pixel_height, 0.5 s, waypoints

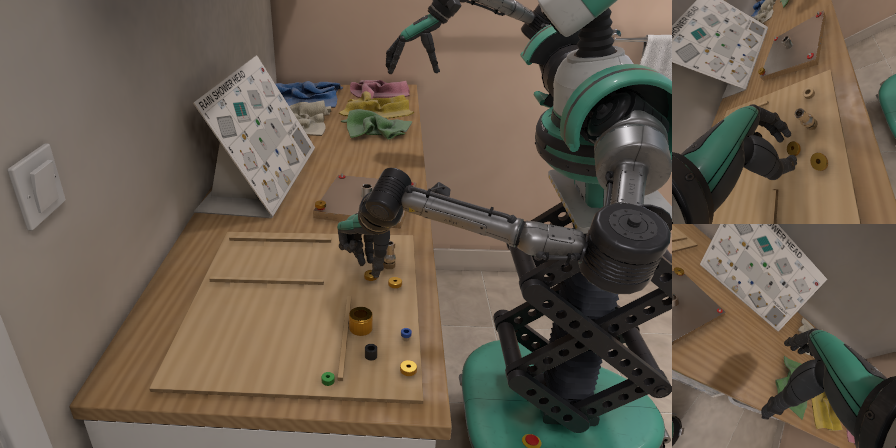R 190 386 1501, 0 100 0, -100 0 10, 96, tips 15 -12 123, 21 106 124, 4 106 125, -13 107 122, -28 104 102. L 47 583 886, 0 100 0, 34 0 -94, 29, tips 15 -25 124, 24 -69 125, 6 -69 125, -10 -40 66, -21 -39 59. Base. Camera 625, -1 49 87, 100 3 0

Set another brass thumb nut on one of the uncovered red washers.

R412068239500500500500 L370271024t500500500i500500500m500498500r500500499l500500500 B500500500
